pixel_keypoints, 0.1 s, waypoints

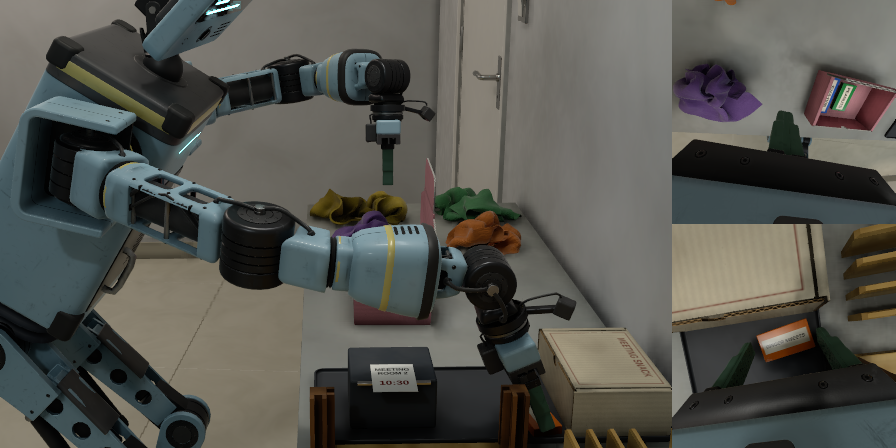R 278 252 1294, 38 87 32, 9 31 -95, 87. L 106 -91 1890, 1 99 13, -2 13 -99, 0. Base. Camera 662, 0 -95 -30

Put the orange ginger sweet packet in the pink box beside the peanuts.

R669667501686746501708802501 L550344499551433498550431501 B500500499
